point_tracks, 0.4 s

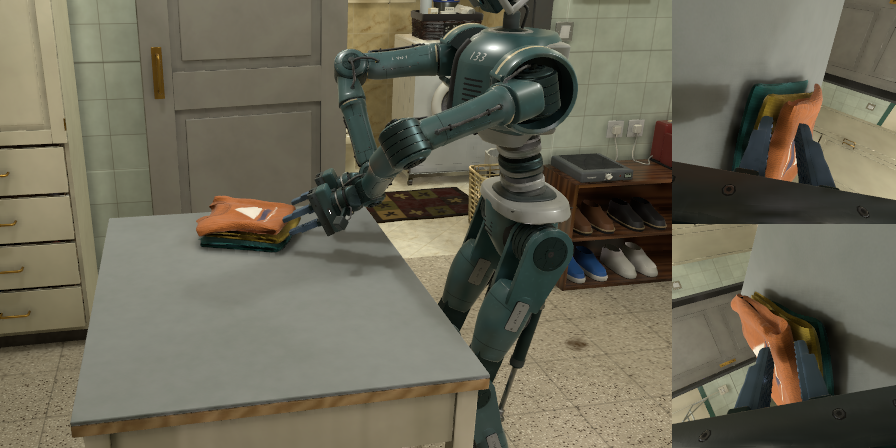R -94 -44 1899, -90 37 24, 43 86 28, 23. L -107 2 1776, -89 37 25, -44 -85 -29, 24. Base. Camera 709, 1 -93 -36
0: (340.5, 188.0, 1.869)
1: (294.6, 198.6, 1.893)
2: (302.0, 213.1, 1.905)
10: (335.1, 204.7, 1.747)
11: (286.0, 215.9, 1.770)
12: (294.4, 231.6, 1.783)
base: (0.000, 0.000, 0.000)

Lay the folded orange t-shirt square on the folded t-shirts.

0: (347.1, 179.5, 1.859)
1: (300.3, 189.4, 1.881)
2: (308.8, 205.9, 1.895)
10: (342.2, 196.2, 1.736)
11: (292.2, 206.6, 1.759)
12: (301.5, 224.4, 1.773)
